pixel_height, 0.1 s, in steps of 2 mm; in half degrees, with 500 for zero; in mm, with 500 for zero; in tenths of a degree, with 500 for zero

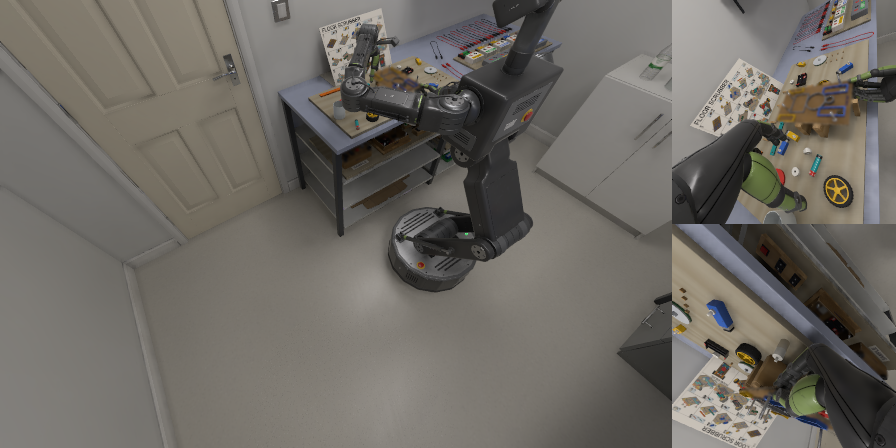R 404 786 1369, -58 -17 80, -11 99 13, 0, tips 15 36 125, 21 50 126, 5 51 126, -12 51 122, -27 49 109. L 143 650 1263, 1 100 0, -23 0 -97, 85, tips 15 3 125, 24 -96 126, 7 -96 125, -10 -40 66, -22 -39 60. Base. Camera 1696, -3 83 56, 100 4 0

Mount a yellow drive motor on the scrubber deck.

R419087454500500501500t509552464i496463475m500492496r502492496 L372072523500500500501t500500500i500500500r500500500l500500500
